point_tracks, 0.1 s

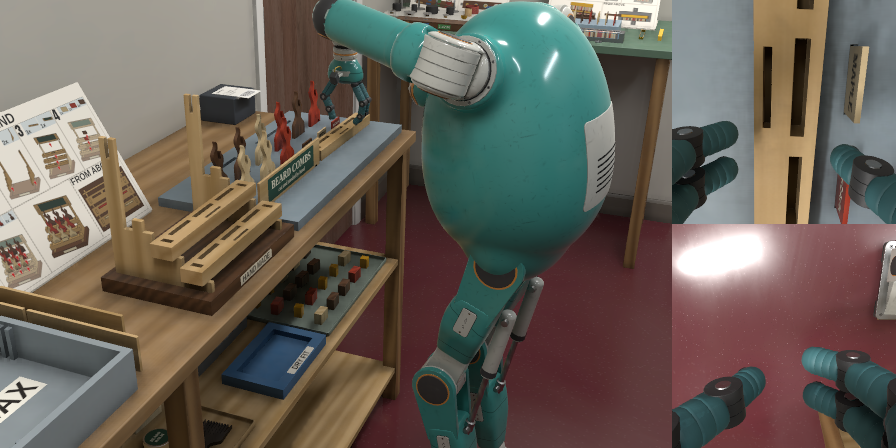R 539 136 2258, 0 89 45, -54 38 -75, 21, tips 0 -20 146, 12 18 146, -12 18 146. L 23 -273 2091, 0 90 44, -90 -19 38, 53, tips 0 36 145, 12 -34 147, -12 -35 146. Base. Camera 1586, -1 -90 -43
0: (537.5, 233.9, 2.205)
1: (535.5, 269.9, 2.274)
2: (530.1, 276.3, 2.243)
3: (0.000, -0.020, 0.146)
4: (0.012, 0.018, 0.146)
5: (-0.012, 0.018, 0.146)
10: (344.4, 68.0, 2.038)
11: (331.1, 112.7, 2.105)
12: (357.5, 116.7, 2.077)
13: (0.000, 0.036, 0.145)
14: (0.012, -0.034, 0.147)
15: (-0.012, -0.035, 0.146)
base: (0.000, 0.000, 0.000)

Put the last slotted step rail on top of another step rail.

0: (537.5, 234.0, 2.205)
1: (535.5, 269.9, 2.274)
2: (530.1, 276.3, 2.243)
10: (344.1, 75.7, 2.049)
11: (330.5, 120.0, 2.115)
12: (356.9, 124.1, 2.087)
14: (0.012, -0.035, 0.147)
15: (-0.012, -0.035, 0.147)
